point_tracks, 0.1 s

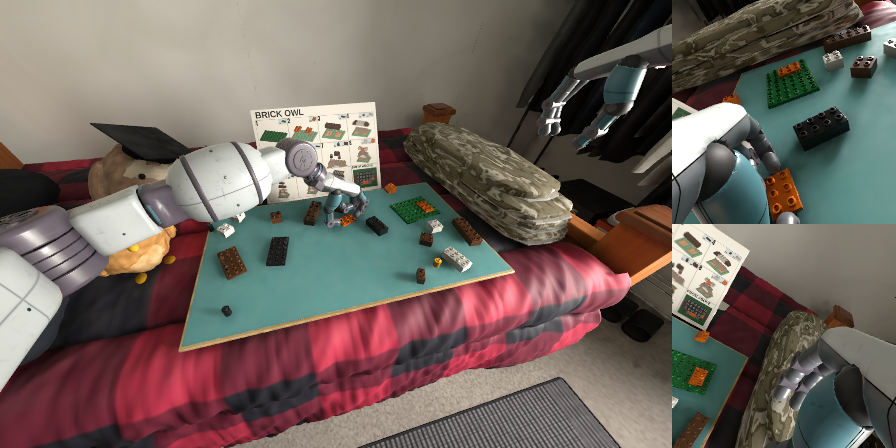R 456 -182 443, 0 74 68, -16 -67 73, 45, tips 22 25 153, 34 90 155, 10 91 154. L 33 -11 686, 9 82 57, -84 37 -40, 30, tips 24 -23 134, 24 -93 136, 9 -54 93. Camera 479, 0 -74 -68
0: (617.1, 55.5, 0.362)
1: (581.2, 137.2, 0.419)
2: (551.3, 125.1, 0.467)
3: (0.022, 0.025, 0.153)
4: (0.034, 0.090, 0.155)
5: (0.010, 0.091, 0.154)
10: (343.0, 183.6, 0.617)
11: (338.9, 222.6, 0.676)
12: (352.3, 216.6, 0.696)
13: (0.024, -0.023, 0.134)
14: (0.024, -0.093, 0.136)
15: (0.009, -0.054, 0.093)

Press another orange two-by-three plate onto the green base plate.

0: (616.9, 55.5, 0.362)
1: (581.1, 137.2, 0.420)
2: (551.2, 125.1, 0.467)
10: (342.9, 184.1, 0.618)
11: (339.8, 222.6, 0.678)
12: (351.6, 217.3, 0.695)
13: (0.024, -0.025, 0.134)
14: (0.025, -0.089, 0.135)
